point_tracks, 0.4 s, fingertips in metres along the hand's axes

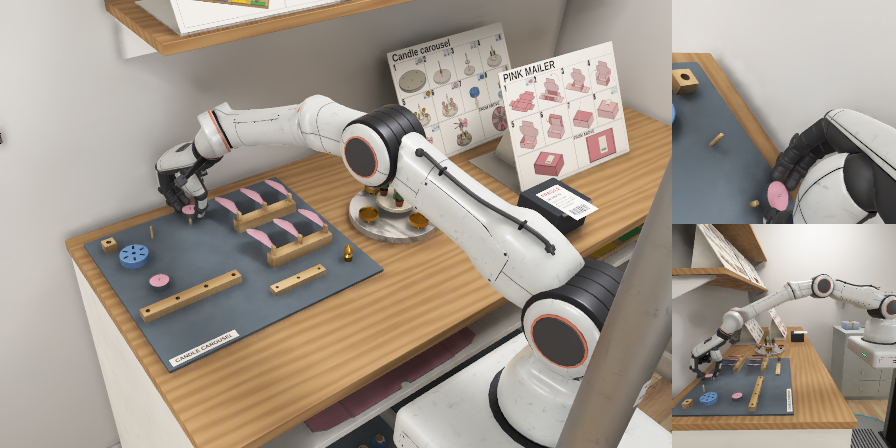R -328 -39 1471, 3 70 72, -82 -39 42, 32, tips 21 38 177, 34 91 178, 9 91 178, -14 57 93, -30 56 84. Base. Camera 898, 4 -80 -60
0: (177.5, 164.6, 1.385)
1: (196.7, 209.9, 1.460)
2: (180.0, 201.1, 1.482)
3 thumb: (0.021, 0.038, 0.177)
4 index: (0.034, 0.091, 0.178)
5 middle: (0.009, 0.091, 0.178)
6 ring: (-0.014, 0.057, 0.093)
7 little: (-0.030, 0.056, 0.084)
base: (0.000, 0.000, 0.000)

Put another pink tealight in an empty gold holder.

0: (177.2, 157.9, 1.375)
1: (193.9, 202.5, 1.453)
2: (182.2, 196.4, 1.468)
3 thumb: (0.022, 0.046, 0.175)
4 index: (0.033, 0.086, 0.177)
5 middle: (0.009, 0.089, 0.177)
6 ring: (-0.014, 0.057, 0.086)
7 little: (-0.029, 0.057, 0.078)
